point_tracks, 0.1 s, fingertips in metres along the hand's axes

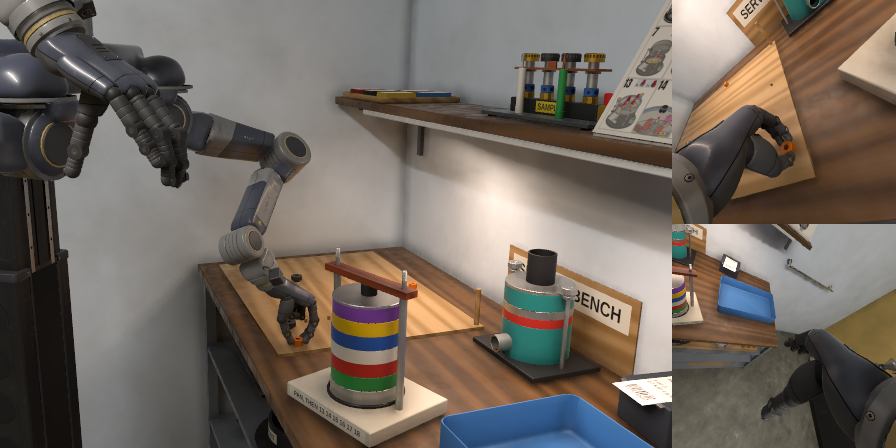R -218 -56 700, -2 97 24, 98 6 -18, 96, tips 15 -12 123, 21 106 124, 4 106 125, -13 107 122, -28 104 102. L -79 234 1405, -2 97 23, -87 10 -48, 15, tips 15 -32 124, 23 -61 125, 6 -62 125, -10 -40 62, -20 -39 56. Base. Camera 589, 2 -97 -24
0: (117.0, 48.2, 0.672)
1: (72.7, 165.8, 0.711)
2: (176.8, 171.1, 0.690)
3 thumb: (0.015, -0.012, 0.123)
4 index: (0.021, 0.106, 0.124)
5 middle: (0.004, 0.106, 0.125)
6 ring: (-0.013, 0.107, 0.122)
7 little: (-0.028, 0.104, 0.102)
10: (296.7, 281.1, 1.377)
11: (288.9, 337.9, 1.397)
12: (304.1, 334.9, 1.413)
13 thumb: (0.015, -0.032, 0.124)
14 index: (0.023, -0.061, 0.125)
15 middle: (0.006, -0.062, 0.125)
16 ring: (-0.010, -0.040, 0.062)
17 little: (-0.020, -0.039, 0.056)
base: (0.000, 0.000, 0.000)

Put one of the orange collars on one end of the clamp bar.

0: (117.5, 48.4, 0.672)
1: (73.1, 165.9, 0.711)
2: (177.2, 171.2, 0.690)
10: (296.7, 280.4, 1.377)
11: (292.1, 336.5, 1.400)
12: (301.0, 334.8, 1.409)
13 thumb: (0.015, -0.038, 0.122)
14 index: (0.022, -0.057, 0.124)
15 middle: (0.006, -0.058, 0.124)
16 ring: (-0.010, -0.040, 0.059)
17 little: (-0.020, -0.040, 0.054)
